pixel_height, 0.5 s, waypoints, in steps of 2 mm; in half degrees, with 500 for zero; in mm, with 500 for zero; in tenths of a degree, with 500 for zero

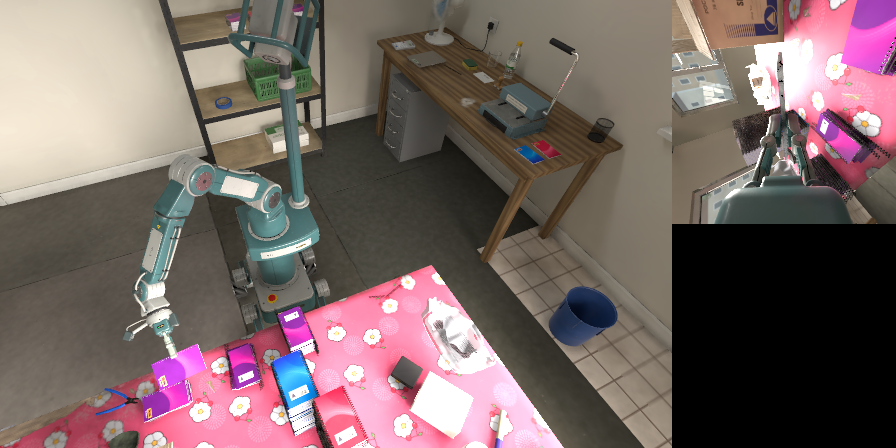R -454 1046 415, 43 46 -78, -21 89 41, 4. Base. Camera 1990, 0 76 65, 100 -1 0

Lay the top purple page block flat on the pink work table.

R173353472500500500496 B429615598
